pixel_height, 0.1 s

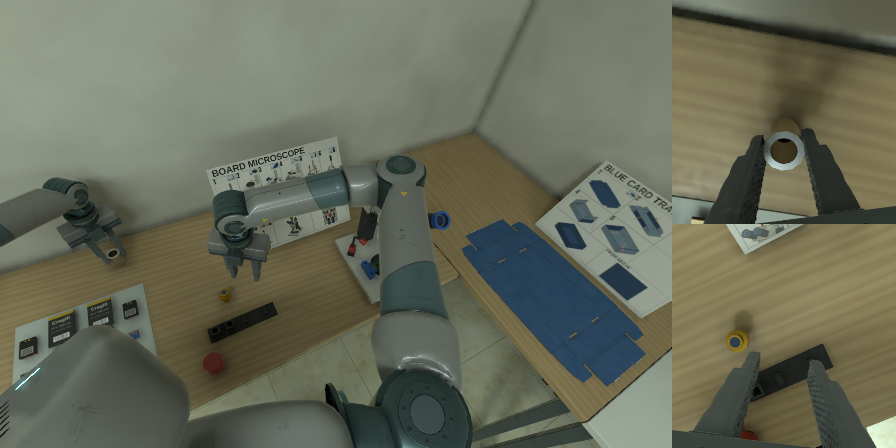R -176 755 442, -4 100 6, 99 5 -10, 48. L -598 864 553, 0 100 0, 69 0 72, 36. Base. Camera 909, 6 77 64, 100 -8 0

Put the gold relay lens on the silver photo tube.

R227280108495497496500 L114255039500500500490 B500500500
